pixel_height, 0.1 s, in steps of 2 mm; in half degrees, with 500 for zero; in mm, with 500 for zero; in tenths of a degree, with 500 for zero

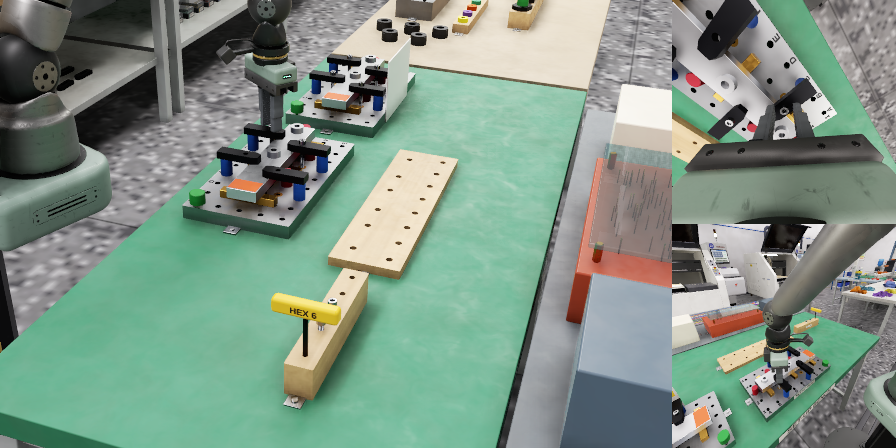R -103 640 1491, 0 100 0, -58 0 81, 25. Base. Camera 1547, 1 50 87, 100 -3 0

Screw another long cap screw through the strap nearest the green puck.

R270114461500498500500 B500500500
